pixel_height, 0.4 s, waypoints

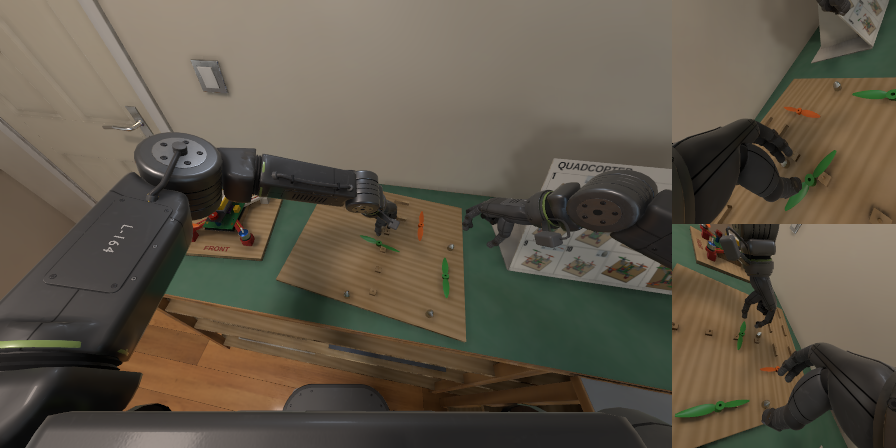R 316 392 300, 0 100 0, -50 0 86, 44, tips 13 11 105, 20 67 106, 5 67 105, -9 34 56, -18 32 50. L 128 478 385, 3 100 -7, -66 -3 -75, 27, tips 13 -20 105, 20 -59 106, 6 -60 106, -8 -34 55, -18 -33 49. Base. Head 0 50. Camera 566, 0 77 64, 100 0 0

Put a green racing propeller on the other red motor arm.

R479233173t500500500i500500500m500500500r500500500l500500500 L381229079500500500499t500500500m500501500r500500500l500500501 B500500500
